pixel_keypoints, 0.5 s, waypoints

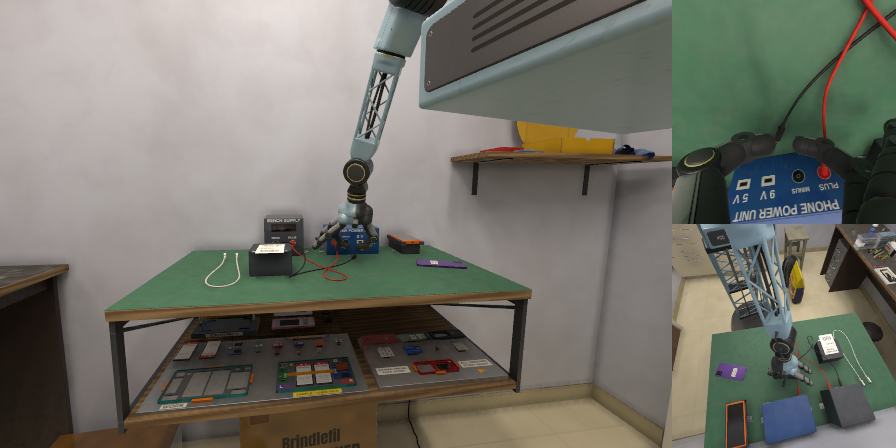R 57 84 1038, -4 90 43, -99 -9 9, 20, tips 0 -22 158, 30 124 157, 0 21 160, -30 124 157. Camera 1076, 1 -99 -12

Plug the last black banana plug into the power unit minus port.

R518504518519551517511549517t500500500i500500500m500501500r500499500
